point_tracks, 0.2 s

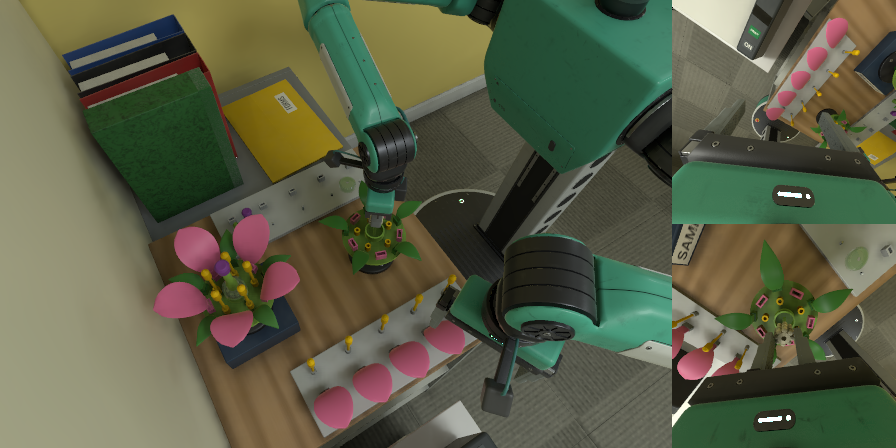R 82 -20 858, 0 49 87, 13 -86 49, 29. L 184 156 552, 1 49 87, -82 -50 29, 110. Base. Camera 1716, -1 -50 -87
0: (381.3, 177.9, 0.754)
1: (374.8, 223.4, 0.846)
2: (376.8, 202.5, 0.870)
10: (510.6, 316.0, 0.447)
11: (433.3, 315.7, 0.571)
12: (525.8, 374.5, 0.533)
base: (0.000, 0.000, 0.000)

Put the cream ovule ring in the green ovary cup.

0: (381.3, 179.5, 0.759)
1: (375.5, 218.3, 0.859)
2: (376.3, 209.8, 0.868)
10: (510.3, 315.9, 0.448)
11: (433.2, 315.8, 0.571)
12: (525.7, 374.6, 0.533)
